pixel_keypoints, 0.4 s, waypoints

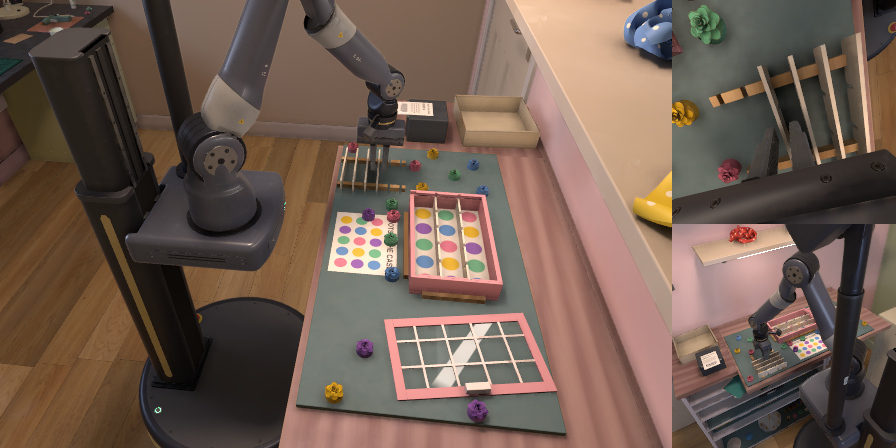R 107 -149 1216, -1 75 66, -99 -8 8, 16. Base. Camera 734, 0 -75 -66

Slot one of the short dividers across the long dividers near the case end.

R544351504 B500500500
